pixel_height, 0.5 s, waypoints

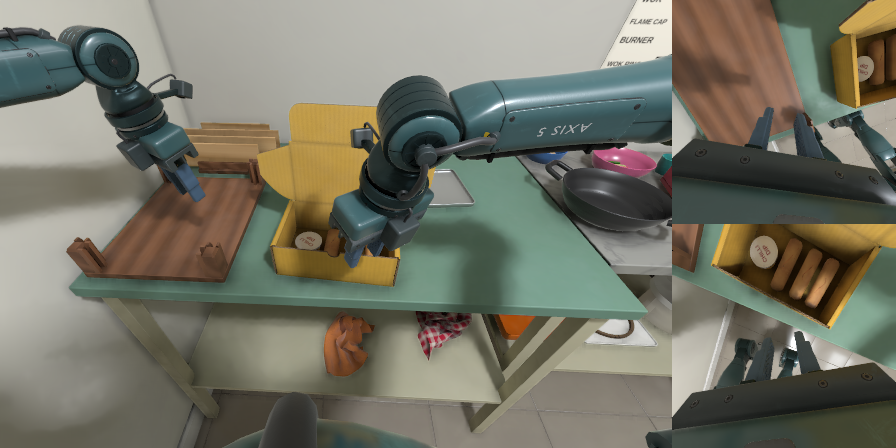R 39 301 287, -14 97 21, 84 0 54, 30. L -248 282 415, 13 98 14, 82 -2 -58, 30. Base. Head -7 41. Camera 432, 0 65 76, 100 0 0

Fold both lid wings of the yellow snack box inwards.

R425207144500500500500 L230167152506524497500 B500500500 E500500
